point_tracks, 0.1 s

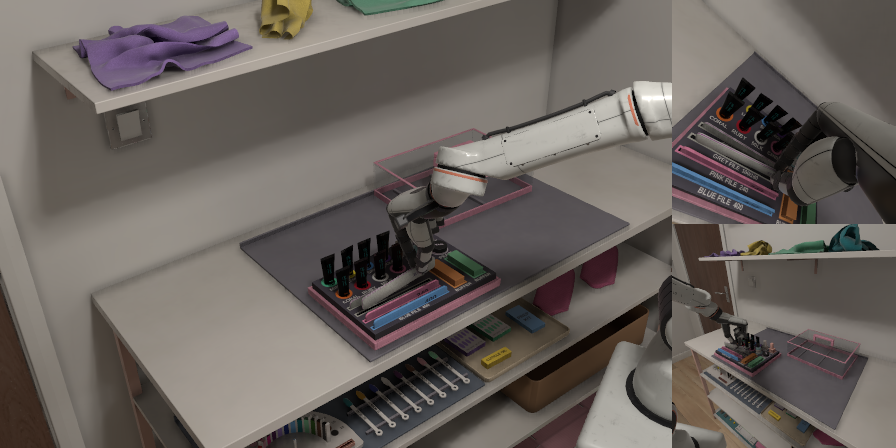R 154 71 1447, 15 80 58, -49 -45 75, 0, tips 21 54 176, 24 73 178, 9 64 89, -14 61 79, -31 60 72. Base. Camera 931, -5 -85 -52
0: (410.0, 209.1, 1.378)
1: (418.7, 262.8, 1.440)
2: (412.8, 257.8, 1.455)
3: (0.021, 0.054, 0.176)
4: (0.024, 0.073, 0.178)
5: (0.009, 0.064, 0.089)
6: (-0.014, 0.061, 0.079)
7: (-0.031, 0.060, 0.072)
base: (0.000, 0.000, 0.000)

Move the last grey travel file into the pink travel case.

0: (409.2, 212.9, 1.384)
1: (417.6, 266.1, 1.446)
2: (411.7, 260.9, 1.461)
3: (0.024, 0.069, 0.171)
4: (0.026, 0.058, 0.172)
5: (0.009, 0.063, 0.089)
7: (-0.030, 0.060, 0.072)
